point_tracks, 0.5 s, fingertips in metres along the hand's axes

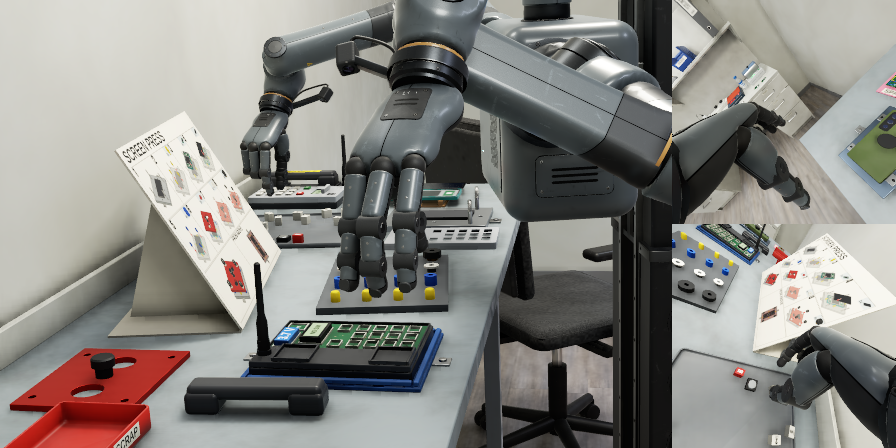R -117 -73 1880, 8 97 24, -49 25 -84, 17, tips 17 23 124, 26 70 125, 6 44 75, -13 40 67. L 45 25 811, 8 98 21, 41 -22 88, 96, tips 17 13 122, 29 -106 123, 6 -107 125, -18 -107 121. Base. Camera 460, -6 -97 -23
0: (265.2, 119.2, 1.851)
1: (277.0, 181.4, 1.895)
2: (266.1, 185.8, 1.864)
3 thumb: (0.017, 0.023, 0.124)
4 index: (0.026, 0.070, 0.125)
5 middle: (0.006, 0.044, 0.075)
6 ring: (-0.013, 0.040, 0.067)
10: (380.7, 104.0, 0.786)
11: (416.0, 237.5, 0.862)
12: (362.8, 273.5, 0.759)
13 thumb: (0.017, 0.013, 0.122)
14 index: (0.029, -0.106, 0.123)
15 middle: (0.006, -0.107, 0.125)
16 ring: (-0.018, -0.107, 0.121)
base: (0.000, 0.000, 0.000)

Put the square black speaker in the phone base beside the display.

0: (268.1, 149.8, 1.864)
1: (279.7, 210.8, 1.908)
2: (268.9, 215.6, 1.877)
3 thumb: (0.017, 0.023, 0.123)
6 ring: (-0.013, 0.040, 0.066)
10: (380.5, 104.0, 0.786)
11: (415.9, 237.5, 0.862)
12: (362.7, 273.6, 0.759)
